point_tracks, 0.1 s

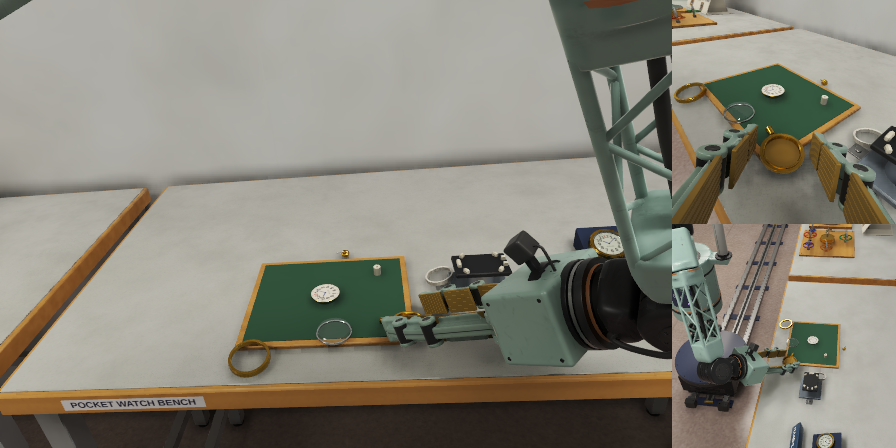R 114 127 689, -57 19 80, 73 -33 60, 70. Camera 489, -9 -87 -48
0: (487.5, 309.2, 0.593)
1: (395.8, 328.7, 0.662)
2: (436.6, 300.2, 0.716)

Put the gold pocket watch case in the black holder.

0: (488.2, 309.5, 0.593)
1: (400.3, 326.3, 0.666)
2: (433.9, 302.8, 0.711)
